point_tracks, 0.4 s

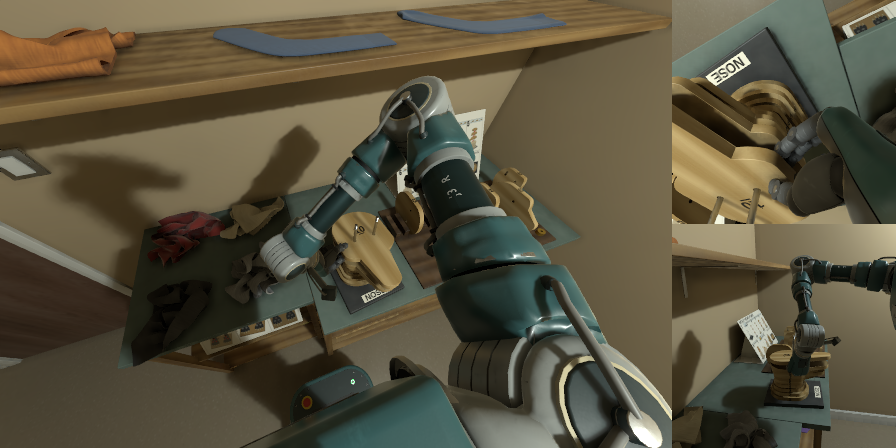R 19 72 609, 67 -38 64, -25 70 67, 12, tips 13 33 124, 24 59 127, 6 61 127, -10 43 56, -22 42 51. Base. Head -20 53. Camera 726, 0 -60 -80
0: (309.4, 272.3, 0.532)
1: (343.8, 245.7, 0.599)
2: (340.6, 253.1, 0.620)
3: (0.013, 0.033, 0.124)
4: (0.024, 0.059, 0.127)
5: (0.006, 0.061, 0.127)
6: (-0.010, 0.043, 0.056)
7: (-0.022, 0.042, 0.051)
base: (0.000, 0.000, 0.000)
head: (-0.351, 0.930)

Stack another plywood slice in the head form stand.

0: (308.5, 270.9, 0.525)
1: (342.7, 246.7, 0.599)
2: (338.5, 255.2, 0.619)
3: (0.013, 0.030, 0.124)
4: (0.024, 0.062, 0.126)
5: (0.006, 0.063, 0.126)
7: (-0.021, 0.041, 0.052)
head: (-0.350, 0.929)
